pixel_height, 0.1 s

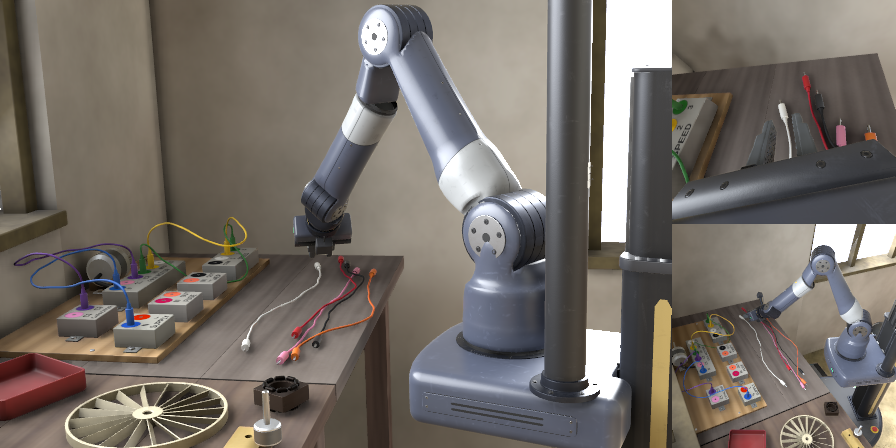R -48 405 1704, -8 62 78, 99 0 10, 24. Base. Camera 458, -1 20 98, 100 4 0

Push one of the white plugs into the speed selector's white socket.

R319250052500500500500 B500500500
